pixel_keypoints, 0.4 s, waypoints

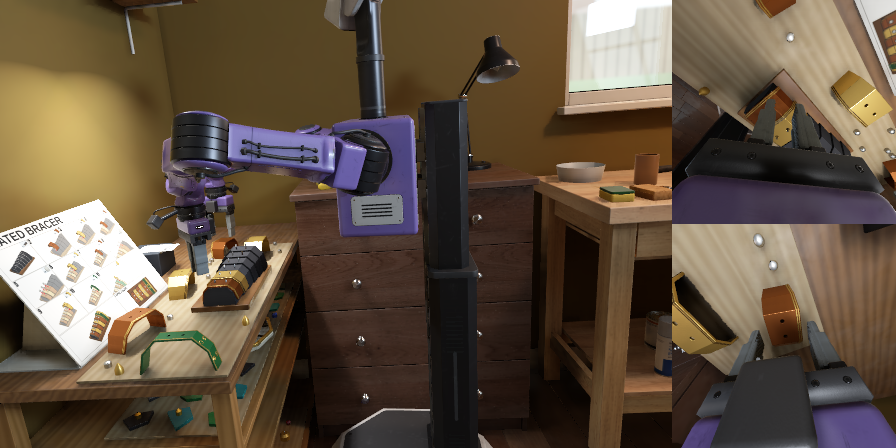R -381 28 1540, 8 97 23, -95 0 31, 64. L -324 104 1097, 8 97 23, -57 -15 81, 26. Base. Camera 444, -8 -97 -24

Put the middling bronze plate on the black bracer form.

R381458500 L333515471334588463350590481
